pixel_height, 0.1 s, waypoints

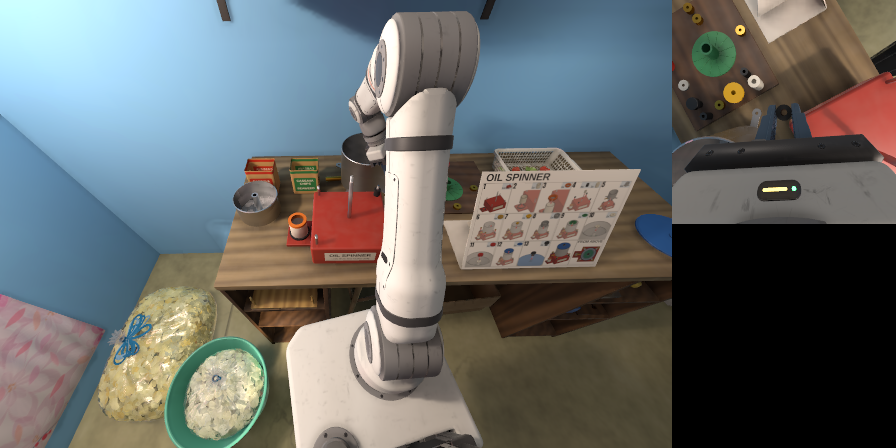R 176 512 581, 45 87 -18, -40 1 -92, 21. Base. Camera 689, 0 80 60, 100 0 0

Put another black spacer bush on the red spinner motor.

R360172186500500500495
